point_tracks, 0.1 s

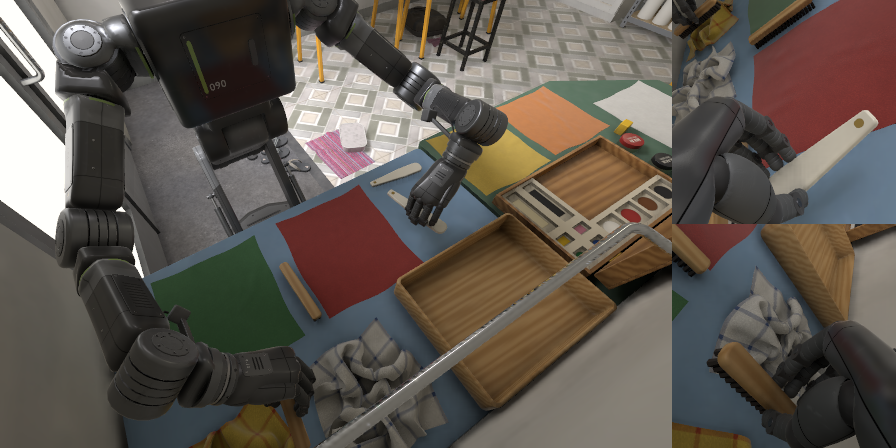R -78 267 507, 18 79 59, 89 -39 25, 17, tips 15 28 125, 21 60 126, 4 61 125, -12 56 122, -28 57 109. L 191 -30 737, 2 57 82, 73 -57 38, 25, tips 16 -25 124, 20 -65 125, 4 -65 126, -12 -60 121, -27 -61 109. Base. Camera 663, -2 -57 -82
0: (261.7, 350.6, 0.436)
1: (274.3, 398.8, 0.502)
2: (296.3, 386.4, 0.512)
3: (0.015, 0.028, 0.125)
4: (0.021, 0.060, 0.126)
5: (0.004, 0.061, 0.125)
6: (-0.012, 0.056, 0.122)
7: (-0.028, 0.057, 0.109)
10: (430.5, 173.8, 0.638)
11: (424.7, 204.6, 0.746)
12: (412.4, 215.6, 0.729)
13: (0.016, -0.025, 0.124)
14: (0.020, -0.065, 0.125)
15: (0.004, -0.065, 0.126)
16: (-0.012, -0.060, 0.121)
17: (-0.027, -0.061, 0.109)
base: (0.000, 0.000, 0.000)

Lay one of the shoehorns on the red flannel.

0: (261.8, 350.5, 0.436)
1: (278.9, 396.2, 0.504)
2: (292.1, 388.8, 0.510)
3: (0.016, 0.044, 0.120)
4: (0.020, 0.051, 0.123)
5: (0.004, 0.060, 0.124)
6: (-0.013, 0.053, 0.121)
7: (-0.028, 0.058, 0.109)
10: (430.5, 173.8, 0.638)
11: (422.6, 206.4, 0.743)
12: (414.3, 213.8, 0.732)
13: (0.014, -0.040, 0.121)
14: (0.021, -0.057, 0.123)
15: (0.004, -0.060, 0.124)
16: (-0.013, -0.060, 0.121)
